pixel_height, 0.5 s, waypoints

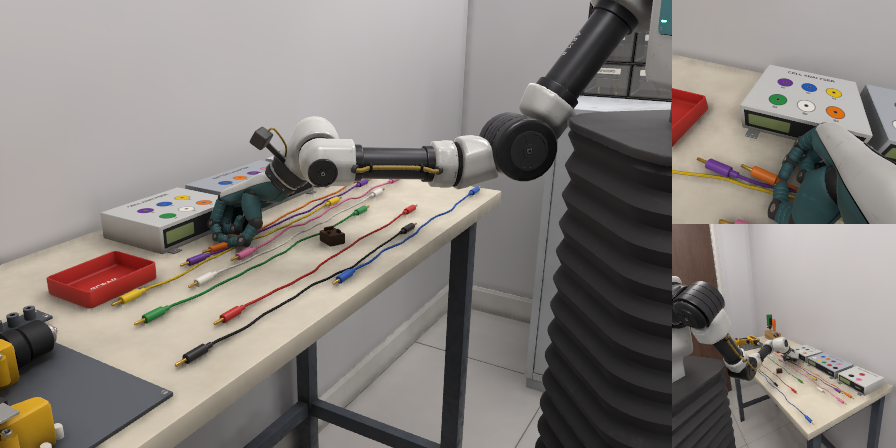R -181 391 1000, -29 88 -38, -79 0 61, 0, tips 19 33 107, 20 50 108, 6 44 68, -10 40 60, -21 40 54. Base. Camera 390, 0 33 94, 100 1 0

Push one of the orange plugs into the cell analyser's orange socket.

R223242007511494500500t500508496i501491494m500501496r500501497l500501498 B500500500
